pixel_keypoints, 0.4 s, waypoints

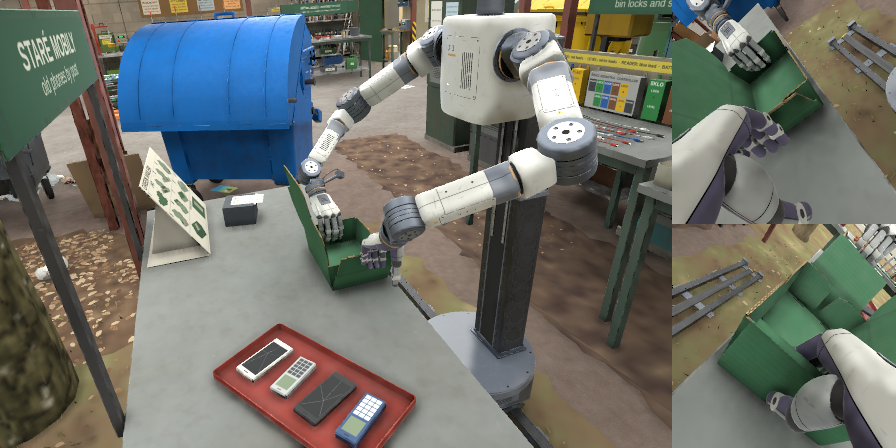R -6 36 1422, 12 94 33, 43 25 -87, 3, tips 19 41 123, 25 60 126, 5 58 125, -13 56 122, -28 57 109. L 122 113 1053, 4 88 47, 32 44 -84, 64, tips 15 -7 124, 21 -86 125, 4 -86 125, -13 -87 121, -28 -89 109. Base. Camera 1499, -6 -89 -45

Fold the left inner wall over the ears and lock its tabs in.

R493462500497515497498516503t500531483i495478490m500493498r501496498l500500500 L540472542547552539532525541t500500500i500500500m500500500r500500500l500500500 B500500500
